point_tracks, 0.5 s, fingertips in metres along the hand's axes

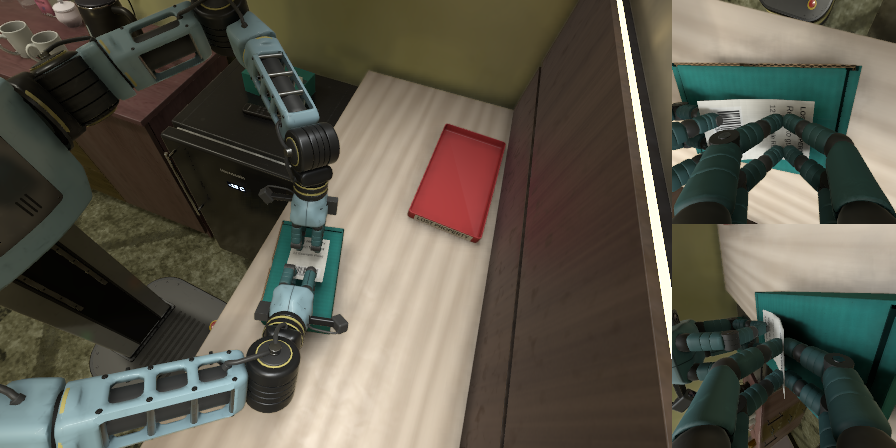R -63 100 613, 8 -39 92, -11 91 40, 0, tips 19 -6 129, 19 4 130, -19 4 129, -19 -6 130. L -54 39 660, -8 72 69, 11 -68 72, 0, tips 19 5 130, 19 -8 130, -19 -7 130, -19 6 130. Base. Camera 1534, 4 -54 -84
0: (287.6, 319.0, 0.503)
1: (301.7, 272.1, 0.609)
2: (301.0, 281.1, 0.617)
3 thumb: (0.019, -0.006, 0.129)
4 index: (0.019, 0.004, 0.130)
5 middle: (-0.019, 0.004, 0.129)
6 ring: (-0.019, -0.006, 0.130)
10: (309.4, 196.3, 0.577)
11: (308.9, 238.9, 0.668)
12: (307.2, 246.1, 0.653)
13 thumb: (0.019, 0.005, 0.130)
14 index: (0.019, -0.008, 0.130)
15 middle: (-0.019, -0.007, 0.130)
16 ring: (-0.019, 0.006, 0.130)
base: (0.000, 0.000, 0.000)

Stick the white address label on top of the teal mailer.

0: (287.3, 318.7, 0.502)
1: (301.4, 271.8, 0.608)
2: (300.7, 280.9, 0.616)
3 thumb: (0.019, 0.015, 0.116)
4 index: (0.019, -0.030, 0.103)
5 middle: (-0.019, -0.027, 0.105)
6 ring: (-0.019, 0.028, 0.104)
10: (309.1, 201.2, 0.589)
11: (308.7, 242.4, 0.679)
12: (307.0, 249.7, 0.664)
13 thumb: (0.019, -0.015, 0.118)
14 index: (0.019, 0.022, 0.110)
15 middle: (-0.019, 0.023, 0.110)
16 ring: (-0.019, -0.023, 0.110)
